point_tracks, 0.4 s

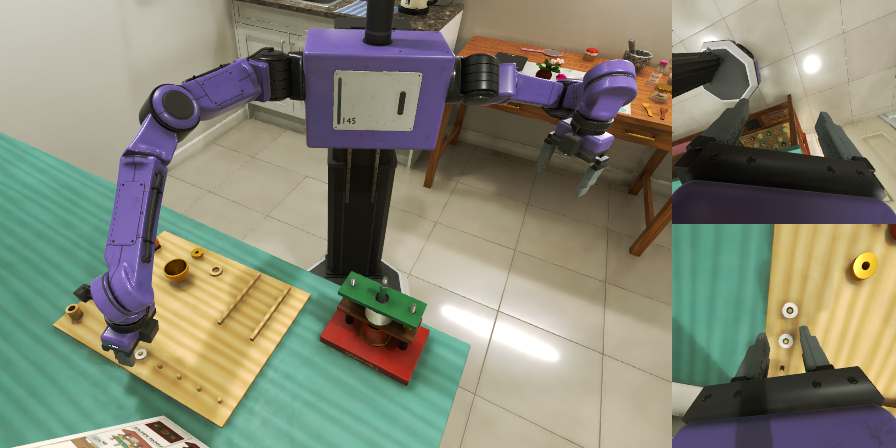R -401 246 758, -29 66 69, 16 -68 72, 43. L 500 -103 849, -2 72 69, 50 61 -62, 94. Base. Camera 1553, 2 -72 -69
0: (127.7, 317.2, 0.674)
1: (124.2, 361.8, 0.735)
2: (141.3, 332.6, 0.780)
10: (585.4, 128.2, 0.766)
11: (582.8, 190.7, 0.814)
12: (538.6, 163.4, 0.885)
base: (0.000, 0.000, 0.000)

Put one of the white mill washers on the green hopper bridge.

0: (130.3, 321.0, 0.684)
1: (126.5, 364.9, 0.744)
2: (143.3, 335.9, 0.790)
10: (585.4, 128.1, 0.767)
11: (582.8, 190.6, 0.814)
12: (538.5, 163.3, 0.885)
